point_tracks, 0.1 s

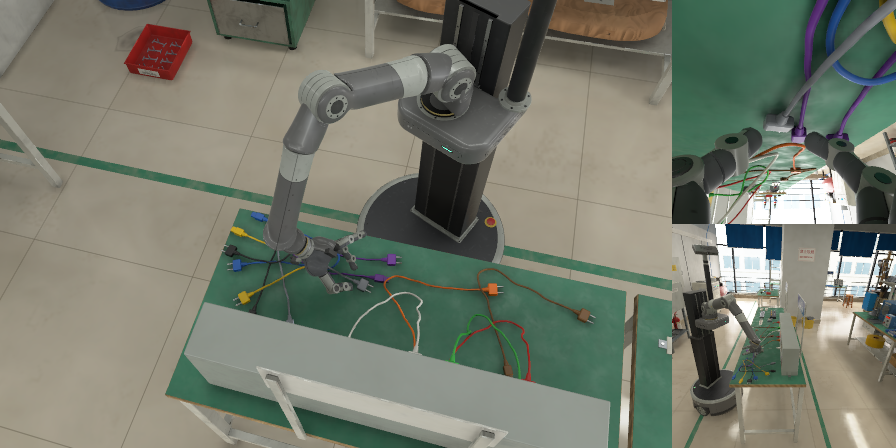R 38 149 1795, 68 45 58, 22 -88 42, 41, tips 0 -34 175, 30 121 160, 0 31 178, -30 125 157. Base. Camera 2471, -5 -49 -87
0: (319.8, 256.9, 1.725)
1: (346.0, 283.7, 1.782)
2: (350.3, 264.6, 1.808)
3: (0.000, -0.034, 0.175)
4: (0.030, 0.121, 0.160)
5: (0.000, 0.031, 0.178)
6: (-0.030, 0.125, 0.157)
base: (0.000, 0.000, 0.000)

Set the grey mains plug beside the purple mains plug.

0: (326.0, 257.4, 1.715)
1: (348.5, 284.2, 1.782)
2: (352.5, 267.0, 1.805)
3: (0.000, -0.031, 0.175)
4: (0.030, 0.124, 0.157)
5: (0.000, 0.027, 0.178)
6: (-0.030, 0.124, 0.157)
